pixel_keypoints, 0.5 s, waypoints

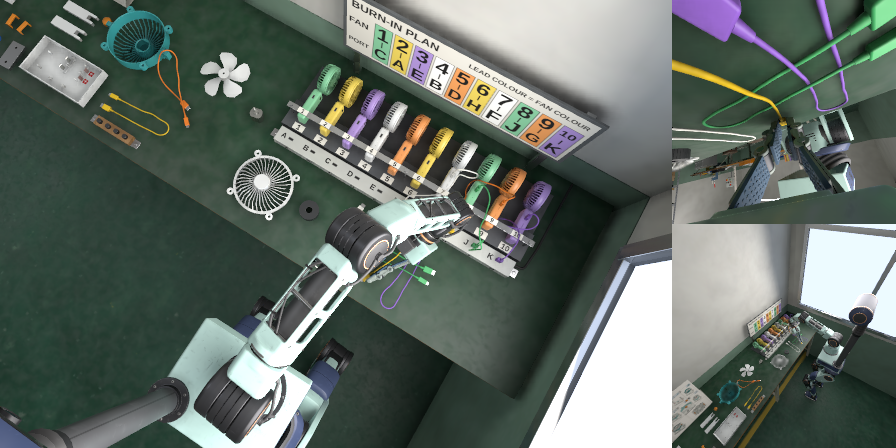R 94 128 1206, -65 57 51, 57 80 -18, 12. Base. Camera 1232, -1 -20 -98

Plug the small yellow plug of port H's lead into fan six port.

R568533486533566486537576488 B500500500
